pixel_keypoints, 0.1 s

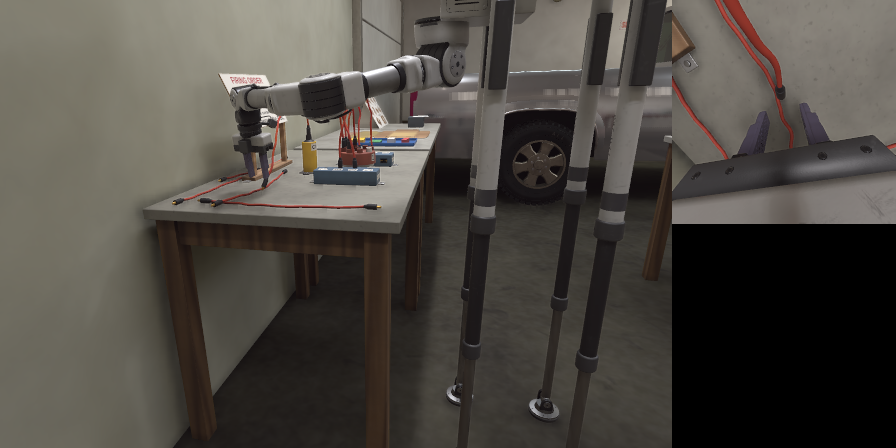R -235 -153 1288, 10 90 43, 88 13 -46, 44. Base. Camera 1102, -3 -95 -31

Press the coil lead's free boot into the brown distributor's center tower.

R415365501414422501431425501
